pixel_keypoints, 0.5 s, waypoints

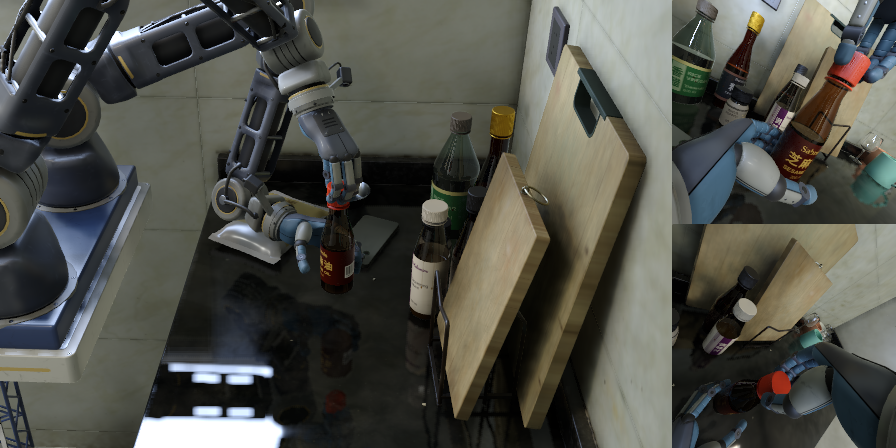R 5 -50 1186, -1 85 53, 55 45 -70, 25, tips 13 19 105, 18 57 106, 3 58 105, -10 51 102. L -8 58 1260, 25 67 -70, -97 14 -21, 66, tips 12 0 104, 18 -79 105, 4 -79 105, -11 -79 102. Camera 807, 1 -84 -54

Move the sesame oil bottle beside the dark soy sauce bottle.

R530246485519363480536372492t502519495i499487496m500494498r500500500 L476478500465563500522549500t500500500i500500500m500499500r500500500
